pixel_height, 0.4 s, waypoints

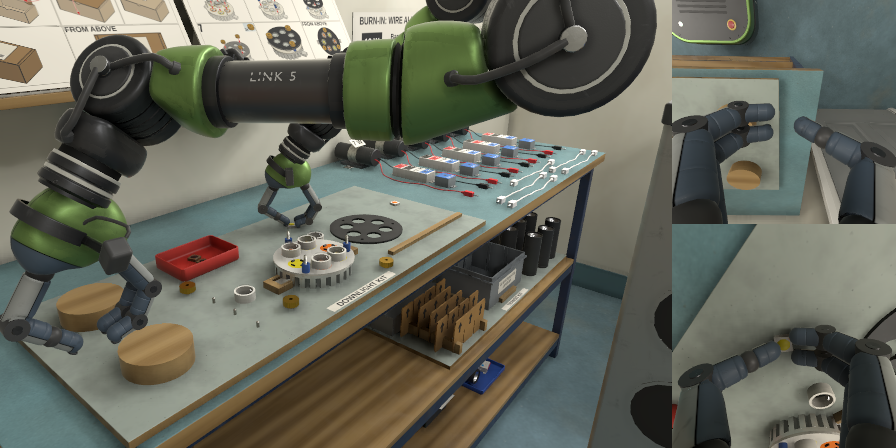R -90 411 996, 3 100 1, 99 -3 15, 8, tips 0 -12 128, 12 13 131, -12 14 131. L -226 291 414, 0 100 0, -71 0 -71, 18, tips 0 18 130, 12 -17 130, -12 -17 131. Base. Camera 425, 0 38 93, 100 0 0

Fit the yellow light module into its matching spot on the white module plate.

R290196081501481499492t500504498i500495498m500494498 L093342134500500500499t500500499i500500500m500500500 B500500500
